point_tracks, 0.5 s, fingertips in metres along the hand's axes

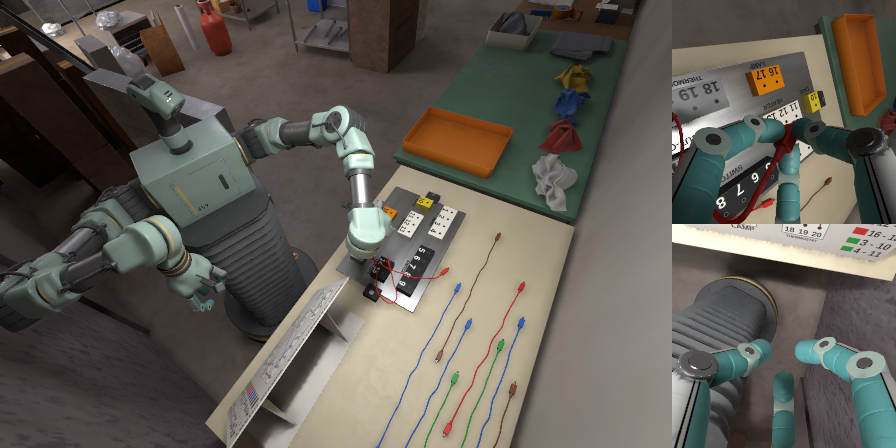R -301 169 722, 10 59 80, -82 51 -27, 23, tips 0 -20 147, 17 10 146, -17 9 146. L 129 -18 893, 27 -20 94, 10 -97 -23, 10, tips 0 16 146, 11 -2 143, -12 -2 143. Base. Camera 947, -10 -59 -80
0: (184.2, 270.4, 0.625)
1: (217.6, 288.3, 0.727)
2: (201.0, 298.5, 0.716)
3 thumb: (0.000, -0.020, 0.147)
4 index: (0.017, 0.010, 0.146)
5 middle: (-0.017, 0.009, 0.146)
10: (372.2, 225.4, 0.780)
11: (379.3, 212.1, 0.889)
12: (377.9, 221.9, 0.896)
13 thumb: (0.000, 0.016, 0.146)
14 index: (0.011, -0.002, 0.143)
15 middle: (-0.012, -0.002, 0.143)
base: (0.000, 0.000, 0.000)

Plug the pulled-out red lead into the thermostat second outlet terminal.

0: (184.5, 270.6, 0.625)
1: (217.9, 288.4, 0.727)
2: (201.2, 298.7, 0.716)
4 index: (0.017, 0.010, 0.147)
5 middle: (-0.017, 0.010, 0.147)
10: (365.8, 213.6, 0.812)
11: (371.9, 217.4, 0.928)
12: (370.6, 223.7, 0.926)
13 thumb: (0.000, 0.012, 0.144)
14 index: (-0.005, 0.002, 0.134)
15 middle: (0.004, 0.001, 0.134)
base: (0.000, 0.000, 0.001)
